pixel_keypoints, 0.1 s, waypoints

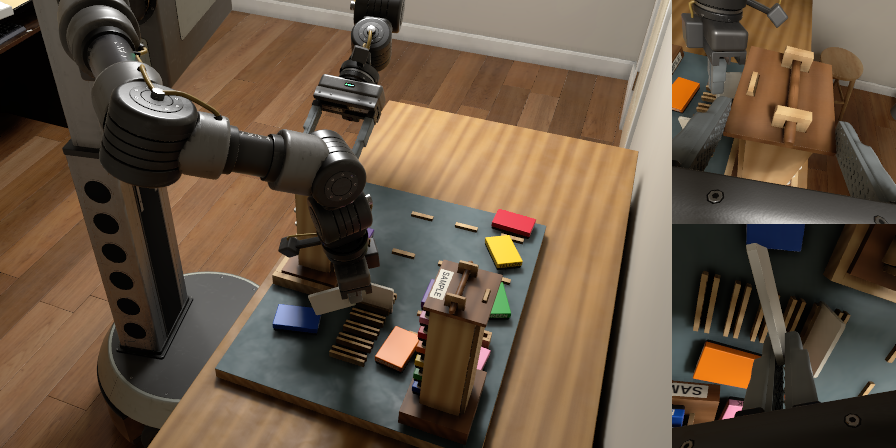R 29 110 1154, 12 61 78, -19 -76 63, 4. L -9 -130 1195, -34 88 -32, -92 -25 30, 81. Base. Camera 1756, 0 -77 -64

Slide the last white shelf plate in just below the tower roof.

R474534490497591500491579496 L518293499469373499519390501 B500500500
